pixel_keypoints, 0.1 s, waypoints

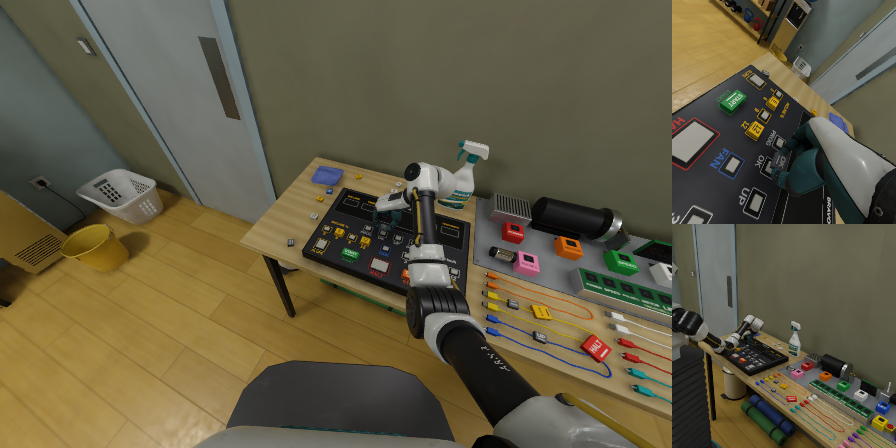R 155 5 744, 0 66 75, -92 -30 27, 11, tips 15 28 124, 15 64 125, 6 45 63, -10 43 56, -22 41 51. Base. Camera 649, 0 -67 -75

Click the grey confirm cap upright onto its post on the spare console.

R554459500550502501544500497t500512497i502489497m500500500r501499500l501499501 B500500500
